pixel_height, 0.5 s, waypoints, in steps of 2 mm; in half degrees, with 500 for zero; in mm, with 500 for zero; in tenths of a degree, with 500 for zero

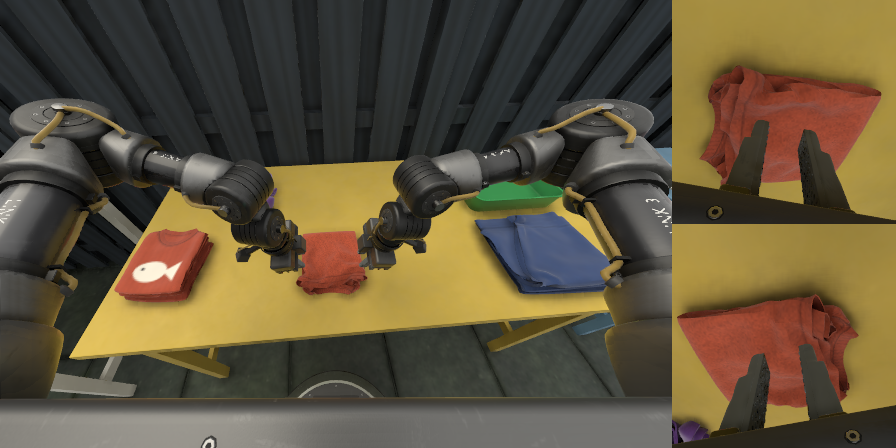R 73 513 318, -26 94 20, 8 23 -97, 26. L -95 513 315, 22 94 26, -8 -25 97, 26. Base. Camera 1419, 0 76 65, 100 0 0

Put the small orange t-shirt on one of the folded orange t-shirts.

R350224444476500494500 L305227445474500501500 B500500500
